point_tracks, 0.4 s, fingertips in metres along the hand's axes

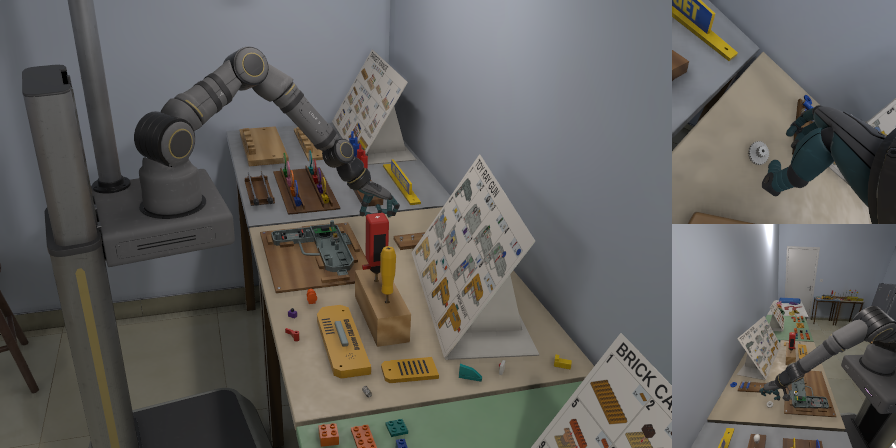R 114 -16 1894, 1 89 46, 100 1 -5, 26, tips 13 13 91, 13 66 91, 5 37 62. Base. Camera 901, -1 -89 -46
0: (378.9, 175.4, 1.839)
1: (369.3, 216.9, 1.896)
2: (386.8, 217.1, 1.893)
3 thumb: (0.013, 0.013, 0.091)
4 index: (0.013, 0.066, 0.091)
5 middle: (0.005, 0.037, 0.062)
base: (0.000, 0.000, 0.000)

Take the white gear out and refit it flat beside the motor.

0: (377.5, 184.6, 1.859)
1: (368.1, 225.4, 1.916)
2: (385.3, 225.6, 1.913)
3 thumb: (0.013, 0.012, 0.091)
4 index: (0.013, 0.066, 0.092)
